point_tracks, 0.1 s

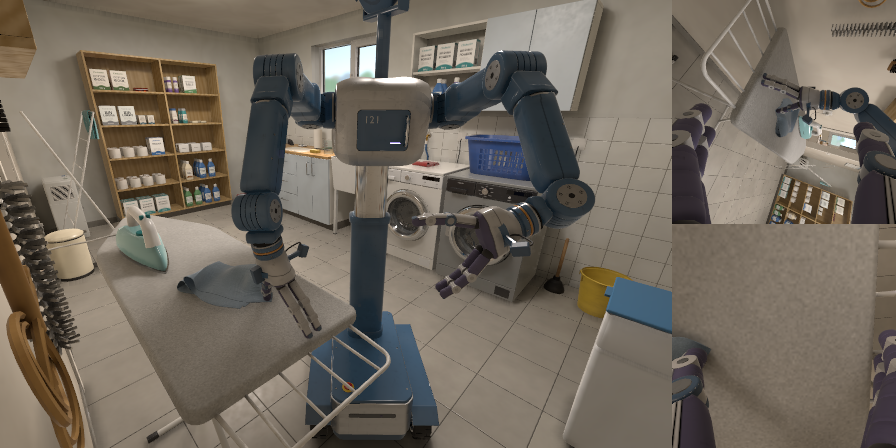R -106 186 659, 15 89 43, 68 23 -70, 126, tips 0 -81 142, 12 89 139, -12 90 139. L 176 58 554, -91 39 10, -40 -86 -32, 126, tips 0 76 146, 12 -74 147, -12 -74 147. Camera 1296, 0 -94 -34
0: (272.1, 263.3, 0.607)
1: (267.8, 296.5, 0.710)
2: (306.5, 325.7, 0.608)
3: (0.000, -0.081, 0.142)
4: (0.012, 0.089, 0.139)
5: (-0.012, 0.090, 0.139)
10: (497.3, 229.2, 0.542)
11: (420.1, 220.3, 0.530)
12: (444.5, 287.3, 0.577)
13: (0.000, 0.076, 0.146)
14: (0.012, -0.074, 0.147)
15: (-0.012, -0.074, 0.147)

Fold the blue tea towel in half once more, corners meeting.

0: (273.4, 263.3, 0.610)
1: (269.3, 296.6, 0.713)
2: (307.8, 325.3, 0.610)
3: (0.000, -0.079, 0.143)
5: (-0.012, 0.089, 0.139)
10: (497.4, 229.3, 0.542)
11: (420.2, 220.4, 0.530)
12: (444.5, 287.4, 0.577)
13: (0.000, 0.075, 0.145)
14: (0.012, -0.073, 0.147)
15: (-0.012, -0.073, 0.147)
